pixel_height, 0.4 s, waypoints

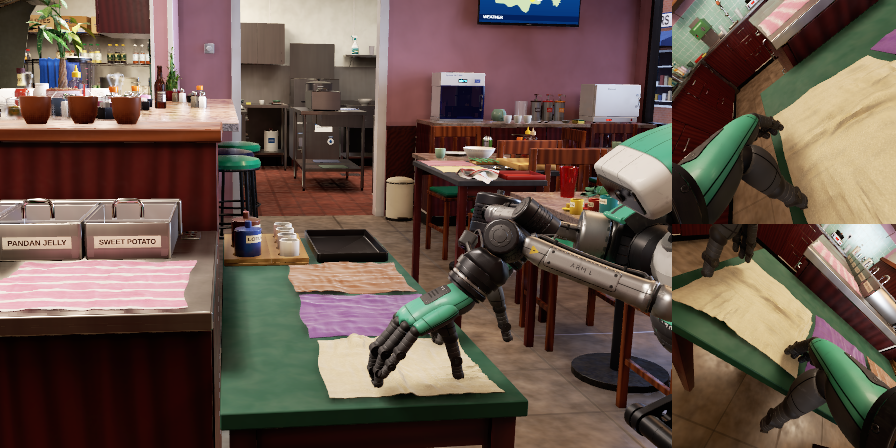R 237 417 1242, 0 100 -2, -99 0 -12, 96, tips 15 -12 123, 21 106 124, 4 108 125, -13 107 122, -28 103 103. L 119 399 1027, -3 100 4, 99 3 14, 96, tips 15 13 123, 21 -106 124, 4 -106 125, -13 -107 122, -28 -104 102. Base. Camera 432, 0 18 98, 100 -2 0

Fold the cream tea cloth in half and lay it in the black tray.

R476336012500500498493t500500500i500500500m500489502r500500499l499501499 L416371033t500500500i500500500m500500500r500500499l500500500 B500500500
